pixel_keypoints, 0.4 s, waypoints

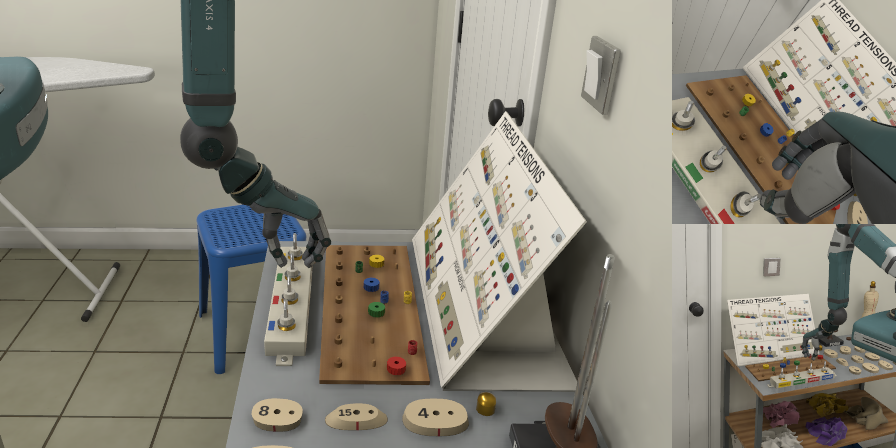R -64 51 996, 0 89 47, 97 -11 21, 24, tips 15 27 124, 21 66 125, 4 67 125. Camera 615, 0 -89 -46

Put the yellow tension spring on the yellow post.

R560468531541570529570566528t500500500i500500499m500501499
